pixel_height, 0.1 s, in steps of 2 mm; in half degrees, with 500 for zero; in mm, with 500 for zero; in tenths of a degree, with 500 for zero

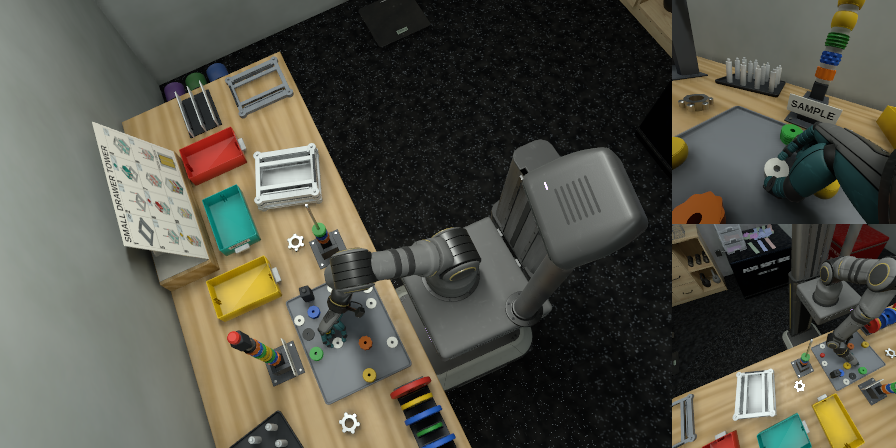R -237 1512 252, 22 84 -50, -91 0 -41, 14, tips 13 21 104, 13 59 106, 5 37 60. Base. Camera 2268, -15 92 37, 99 16 0

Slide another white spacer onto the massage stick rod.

R337341377500500500486t500506499i501492498m500500497 B500500500
